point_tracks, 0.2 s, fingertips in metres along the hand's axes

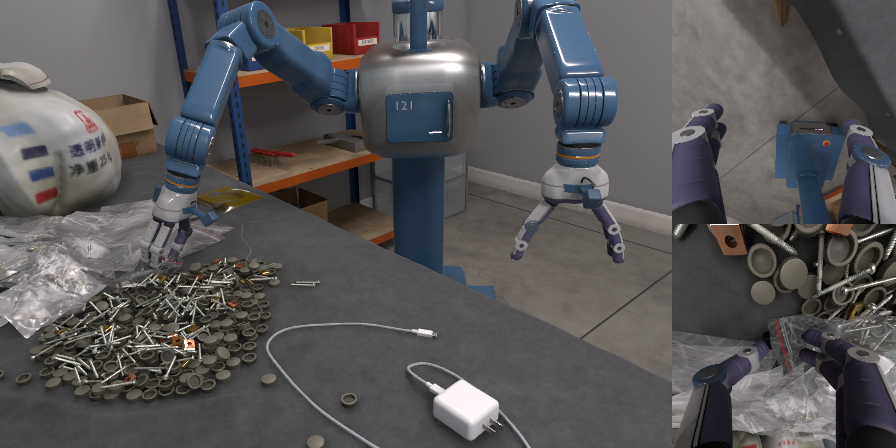R -320 64 987, -31 88 37, -32 27 -91, 35, tips 0 -26 146, 12 29 147, -12 24 147. L 366 43 838, 7 91 40, -99 1 15, 126, tips 0 75 145, 12 -74 147, -12 -74 147. Camera 450, -7 -92 -40
0: (176.6, 199.8, 0.943)
1: (172.9, 252.4, 1.012)
2: (154.8, 262.2, 0.962)
3 thumb: (0.000, -0.026, 0.146)
4 index: (0.012, 0.029, 0.147)
5 middle: (-0.012, 0.024, 0.147)
10: (574.0, 178.5, 0.791)
11: (517.6, 250.1, 0.849)
12: (614.4, 250.0, 0.828)
13 thumb: (0.000, 0.075, 0.145)
14 index: (0.012, -0.074, 0.147)
15 middle: (-0.012, -0.074, 0.147)

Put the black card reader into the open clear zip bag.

0: (176.2, 201.0, 0.944)
1: (172.4, 253.5, 1.013)
2: (154.9, 263.0, 0.964)
3 thumb: (0.000, -0.026, 0.145)
4 index: (0.012, 0.025, 0.146)
5 middle: (-0.012, 0.024, 0.146)
10: (573.7, 178.7, 0.790)
11: (517.4, 250.4, 0.849)
12: (614.2, 250.2, 0.827)
